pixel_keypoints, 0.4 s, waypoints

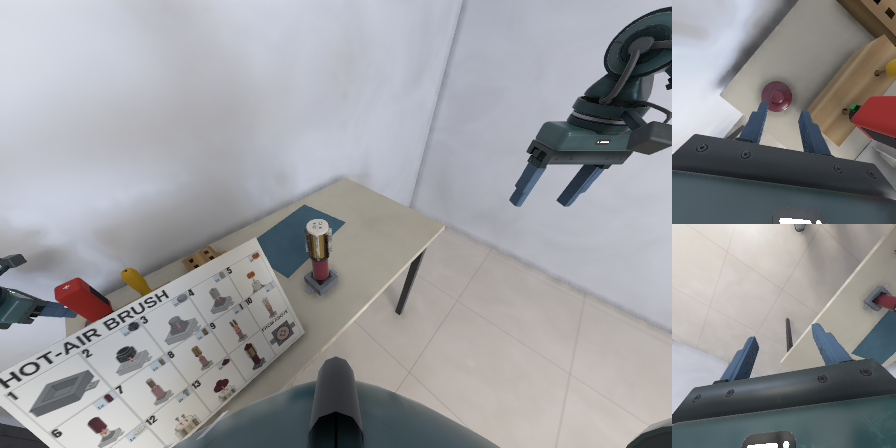R 360 -45 390, 0 76 65, -100 0 0, 75. L -676 213 556, 13 46 88, 96 18 -23, 44. Base. Head 0 40. Camera 631, 0 -76 -64

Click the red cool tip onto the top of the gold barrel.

R756353500 L196621599264625601240625576 B500500500
